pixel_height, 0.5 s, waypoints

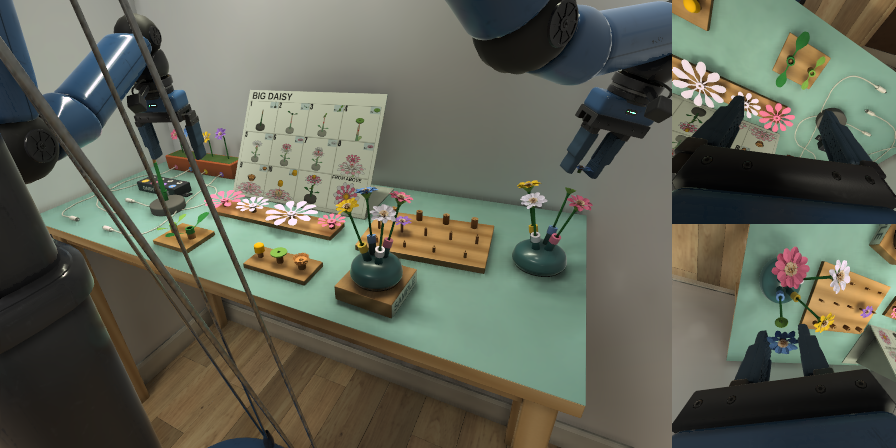R 404 270 640, -30 95 12, -95 -29 -4, 36. L -353 244 800, 2 99 10, -98 0 20, 94. Base. Camera 455, -3 48 88, 100 7 0

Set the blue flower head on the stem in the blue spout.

R578170177500500500498 L176151211
